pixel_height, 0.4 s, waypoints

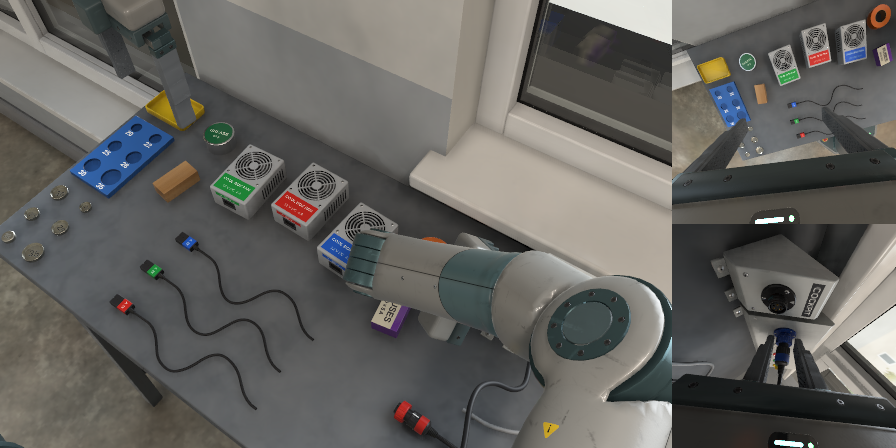R 233 777 393, 86 50 -3, 43 -71 56, 34. L -275 575 634, 0 100 0, 70 0 -71, 128. Base. Camera 858, -5 81 58, 100 6 0

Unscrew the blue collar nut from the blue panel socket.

R548314081523541533508 L152090282 B500500500
